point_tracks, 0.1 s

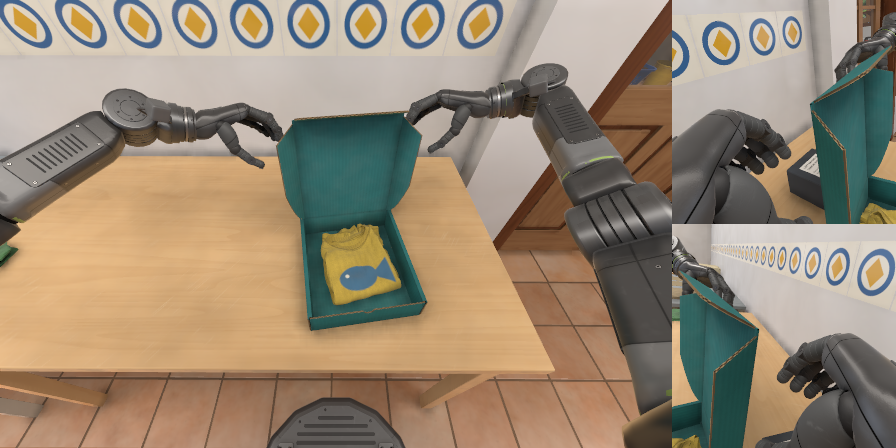R 186 -191 571, -62 66 42, -71 -70 6, 55, tips 15 12 124, 21 82 125, 4 82 125, -13 82 121, -27 85 109. L -139 -154 539, 66 52 55, -50 84 -19, 55, tips 15 -12 124, 21 -82 126, 4 -82 125, -13 -82 122, -27 -84 110. Base. Head 0 46. Camera 573, 0 -66 -75
0: (466.2, 86.5, 0.521)
1: (433.0, 146.9, 0.569)
2: (407.9, 123.5, 0.573)
3: (0.015, 0.012, 0.124)
4: (0.021, 0.082, 0.125)
5: (0.004, 0.082, 0.125)
6: (-0.013, 0.082, 0.121)
7: (-0.027, 0.085, 0.109)
10: (214.2, 103.0, 0.474)
11: (257.1, 162.5, 0.532)
12: (277.4, 133.6, 0.547)
13: (0.015, -0.012, 0.124)
14: (0.021, -0.082, 0.126)
15: (0.004, -0.082, 0.125)
16: (-0.013, -0.082, 0.122)
17: (-0.027, -0.084, 0.110)
base: (0.000, 0.000, 0.000)
head: (0.000, 0.798)

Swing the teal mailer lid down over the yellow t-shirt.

0: (459.9, 87.6, 0.519)
1: (427.1, 148.1, 0.566)
2: (401.9, 124.5, 0.571)
7: (-0.027, 0.084, 0.109)
10: (221.8, 102.9, 0.473)
11: (263.9, 162.6, 0.532)
12: (284.1, 133.5, 0.546)
